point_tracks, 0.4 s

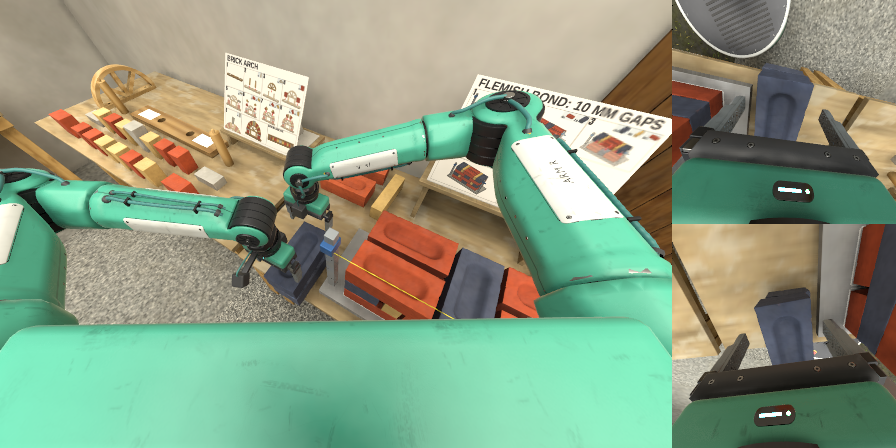R -75 -5 657, 0 56 83, 88 39 -26, 110. L -148 111 580, 0 55 83, -88 -39 26, 110. Base. Head -1 56. Camera 738, 0 -56 -83
0: (304.8, 193.9, 0.558)
1: (291.0, 212.8, 0.674)
2: (328.8, 230.0, 0.640)
10: (265.6, 243.6, 0.480)
11: (257.7, 254.9, 0.597)
12: (298.7, 277.2, 0.562)
base: (0.000, 0.000, 0.000)
head: (-0.014, 0.976)

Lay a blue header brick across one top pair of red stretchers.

0: (306.8, 206.5, 0.601)
1: (293.5, 222.3, 0.718)
2: (329.0, 238.8, 0.684)
10: (271.0, 253.7, 0.525)
11: (262.6, 262.8, 0.641)
12: (300.8, 283.8, 0.607)
